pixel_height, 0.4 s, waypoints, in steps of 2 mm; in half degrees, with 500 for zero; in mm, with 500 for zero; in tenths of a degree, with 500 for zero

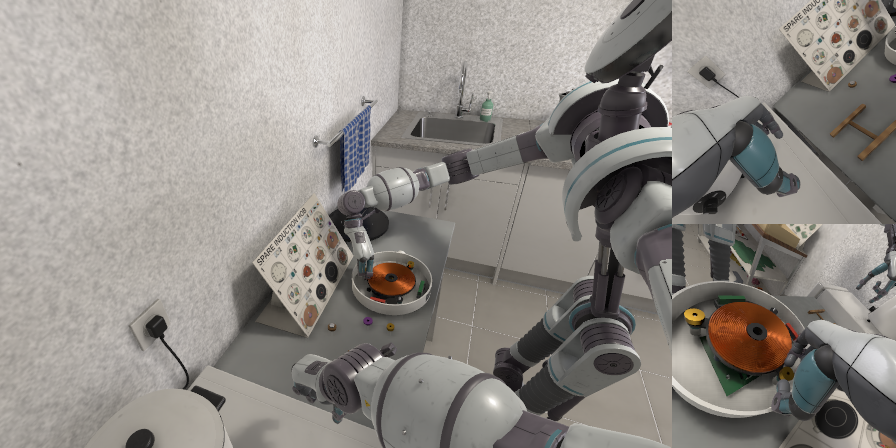R 62 877 988, -2 100 1, 18 2 -98, 14, tips 25 34 133, 26 83 136, 9 55 92. L -66 746 433, -1 100 0, 77 1 -63, 50, tips 21 -10 153, 21 -106 155, 8 -54 93. Base. Camera 1702, -2 56 83, 100 4 0

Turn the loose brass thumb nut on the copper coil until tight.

R363271412501457497501t499499500i500500500m500500499 L318400477500500500499t500500500i500500500m500500499 B500500500
